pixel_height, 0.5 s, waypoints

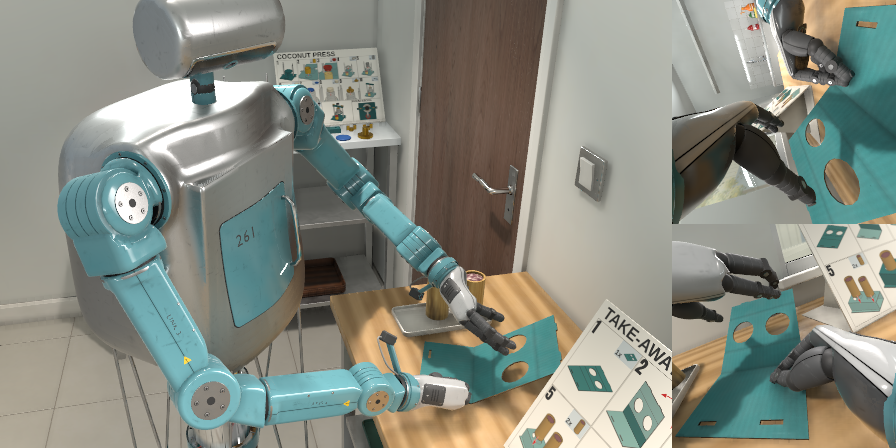R 219 830 985, 37 52 77, 90 -1 -43, 0, tips 18 41 125, 17 51 125, 6 43 66. L 299 732 1015, 84 51 -18, 13 13 98, 96, tips 15 13 123, 21 -106 124, 4 -106 125. Base. Camera 843, 0 45 89, 100 1 0

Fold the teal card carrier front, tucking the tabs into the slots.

R454387005499500502500t497502500i500501500m500500505 L518324131493495542500t500499500i500500500m500500500 B500500500
